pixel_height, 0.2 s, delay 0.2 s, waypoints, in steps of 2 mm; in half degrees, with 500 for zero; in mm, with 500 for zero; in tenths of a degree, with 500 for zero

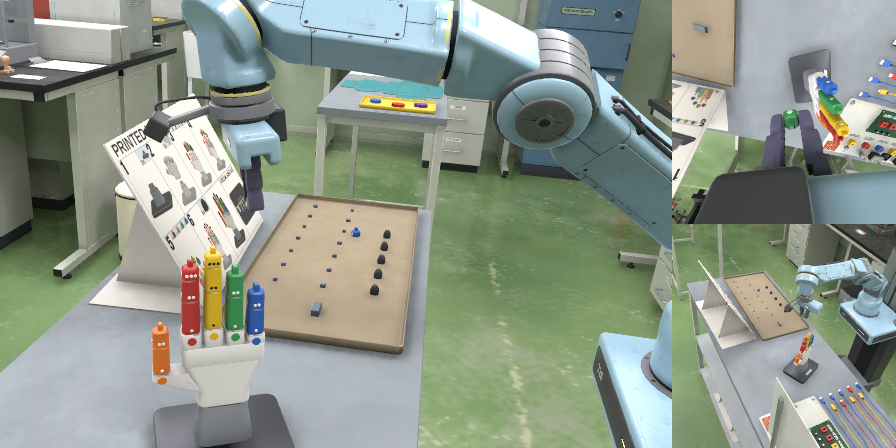R -79 247 708, 12 99 4, 31 0 -95, 15. Base. Camera 1430, 2 37 93, 100 -7 0

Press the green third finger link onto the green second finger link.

R251192591500500500485 B498575499
